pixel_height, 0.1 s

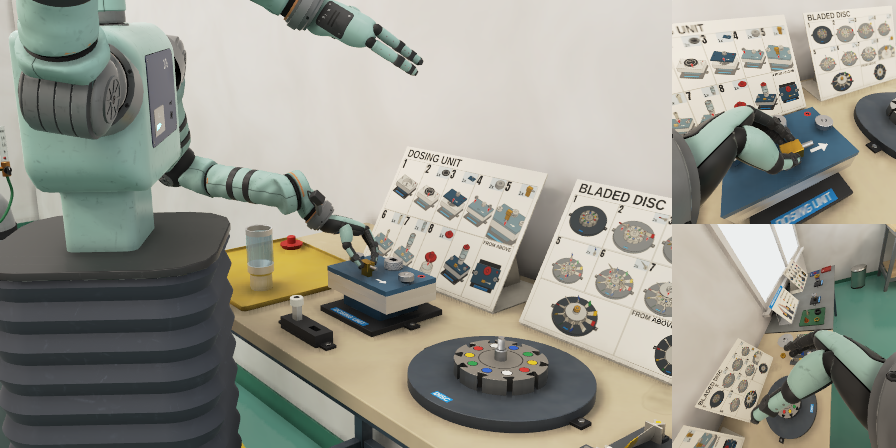R 70 64 1067, 61 43 67, 58 33 -74, 81, tips 13 -10 103, 18 89 104, 3 90 105. L 50 496 1466, 34 78 -53, -82 -3 -57, 14, tips 13 -25 105, 20 -51 105, 6 -52 105. Base. Camera 610, -1 27 96, 100 2 0

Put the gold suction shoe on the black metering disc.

L365266104500500500486t501489497i499506498m500506498 B500500500
